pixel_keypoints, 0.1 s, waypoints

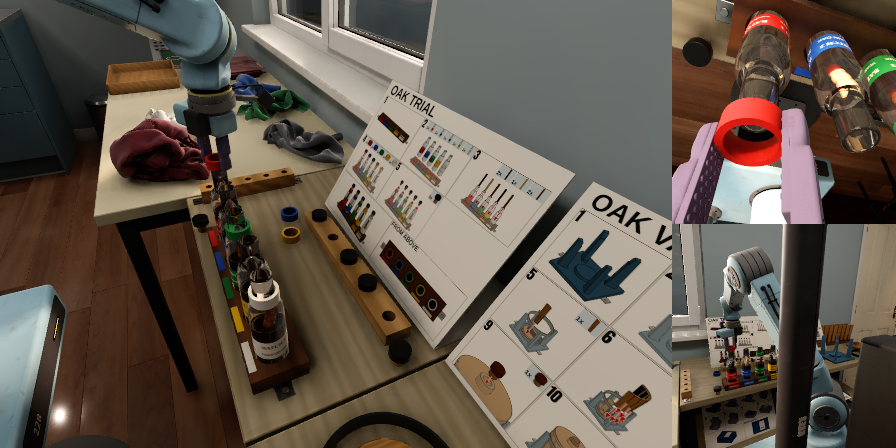R -187 -104 616, -1 81 59, 82 35 -46, 35. Base. Camera 477, 1 -80 -60

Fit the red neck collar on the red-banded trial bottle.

R374301507383408493391412519 B500500500
